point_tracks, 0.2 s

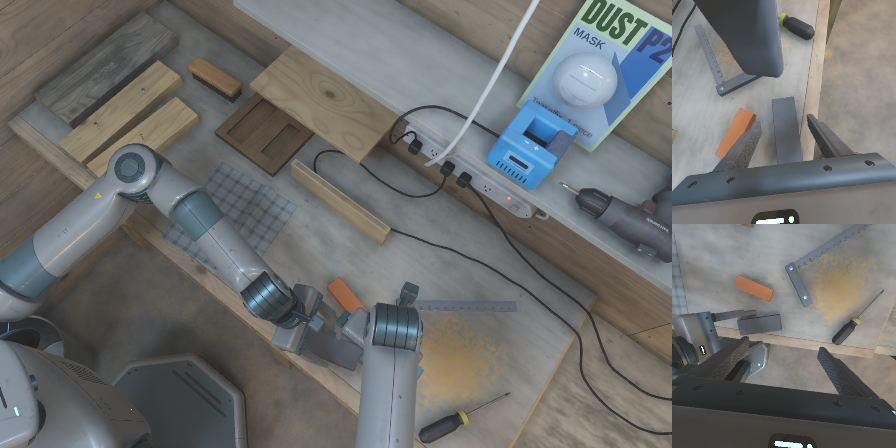R 66 250 944, -6 38 92, 79 58 -19, 128. L -16 259 1092, 43 50 75, -35 86 -38, 85. Base. Camera 1193, 6 -38 -92
0: (378.5, 344.7, 0.833)
1: (338.8, 330.5, 0.958)
2: (401.5, 379.5, 0.930)
10: (301.8, 321.4, 1.003)
11: (319.3, 363.8, 1.073)
12: (336.2, 318.6, 1.112)
base: (0.000, 0.000, 0.000)

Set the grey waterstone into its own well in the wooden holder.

0: (378.1, 344.6, 0.833)
1: (338.5, 330.5, 0.958)
2: (401.3, 379.5, 0.929)
10: (302.1, 325.1, 1.021)
11: (319.5, 367.1, 1.090)
12: (336.9, 322.7, 1.129)
